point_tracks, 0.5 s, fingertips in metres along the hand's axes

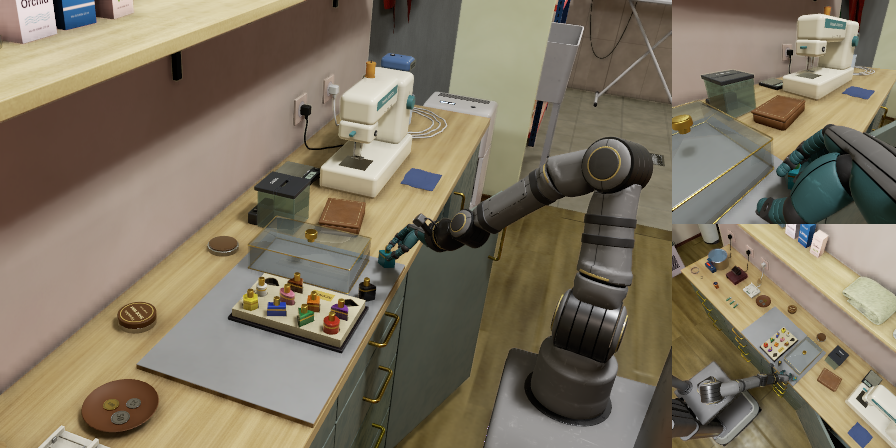R 119 61 1477, -74 59 34, 3 -47 88, 16, tips 13 20 105, 13 59 105, 5 36 62. Base. Camera 845, 6 -87 -48
0: (432.7, 218.6, 1.437)
1: (389.9, 255.1, 1.462)
2: (389.2, 246.8, 1.493)
3 thumb: (0.013, 0.020, 0.105)
4 index: (0.013, 0.059, 0.105)
5 middle: (0.005, 0.036, 0.062)
base: (0.000, 0.000, 0.000)

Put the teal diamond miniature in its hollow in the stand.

0: (443.5, 211.1, 1.472)
1: (400.7, 243.7, 1.512)
2: (402.8, 235.9, 1.543)
3 thumb: (0.013, 0.019, 0.104)
5 middle: (0.005, 0.037, 0.063)
